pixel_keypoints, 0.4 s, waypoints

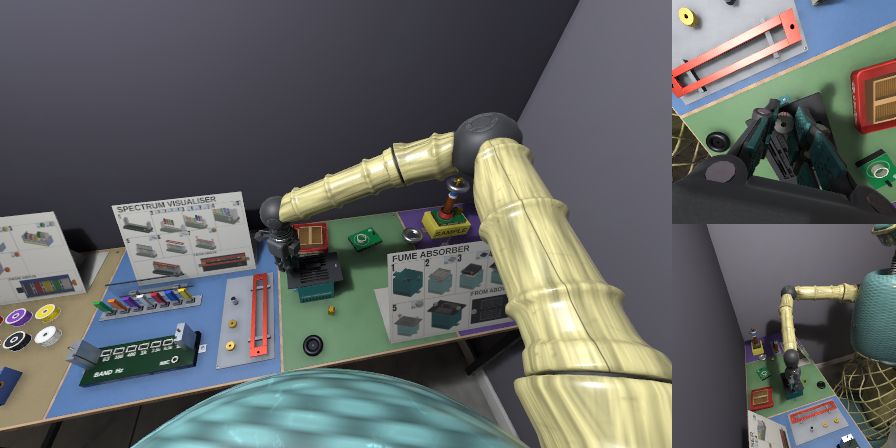R -153 133 839, 0 70 72, 48 -63 61, 22. Base. Head 6 46. Camera 844, 0 -70 -72

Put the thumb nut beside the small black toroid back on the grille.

R448529513451567520454561504 B500500500 E501500
